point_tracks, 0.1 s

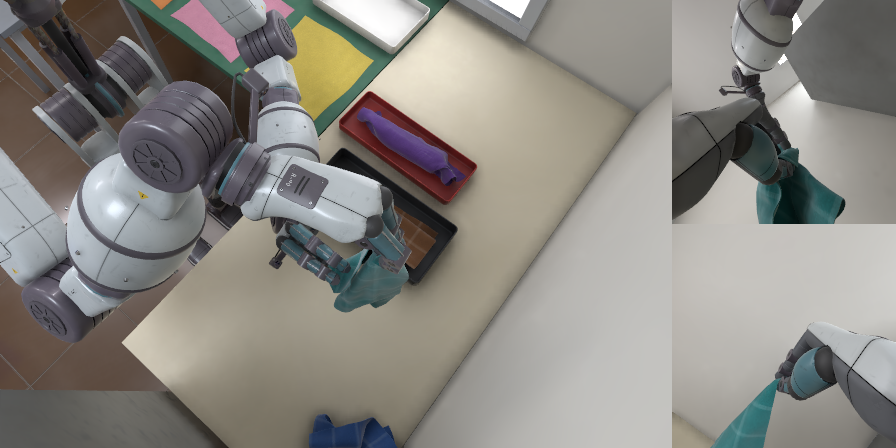R 59 25 531, 52 47 71, 73 20 -66, 0, tips 19 48 154, 29 62 155, 6 61 155. L 3 77 720, 68 52 -52, 42 30 85, 18, tips 22 -38 153, 30 -76 155, 6 -75 154. Base. Camera 1047, 0 -34 -94
0: (331.0, 190.3, 0.445)
1: (379.5, 242.6, 0.538)
2: (393.5, 246.6, 0.525)
3: (0.019, 0.048, 0.154)
4: (0.029, 0.062, 0.155)
5: (0.006, 0.061, 0.155)
10: (288.6, 231.6, 0.782)
11: (342.1, 275.1, 0.736)
12: (332.0, 269.9, 0.704)
13: (0.022, -0.038, 0.153)
14: (0.030, -0.076, 0.155)
15: (0.006, -0.075, 0.154)
base: (0.000, 0.000, 0.000)

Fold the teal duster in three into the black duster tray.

0: (331.0, 190.3, 0.446)
1: (379.4, 242.6, 0.538)
2: (393.5, 246.6, 0.525)
3: (0.023, 0.069, 0.146)
4: (0.029, 0.048, 0.149)
5: (0.007, 0.055, 0.151)
10: (289.3, 232.2, 0.784)
11: (341.7, 275.1, 0.734)
12: (333.6, 271.0, 0.708)
13: (0.021, -0.042, 0.153)
14: (0.030, -0.072, 0.155)
15: (0.006, -0.072, 0.154)
